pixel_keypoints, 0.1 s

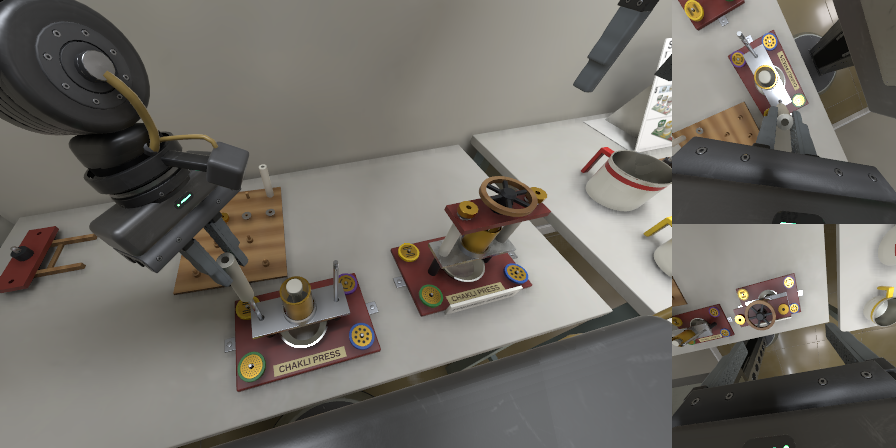R 339 -173 306, 0 63 78, 97 -19 15, 110. L -126 49 313, 24 69 68, -43 70 -56, 19. Base. Camera 538, 0 -63 -78

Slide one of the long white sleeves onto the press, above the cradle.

R889092514744281509833263509 L345483638394598610410569592 B500500500
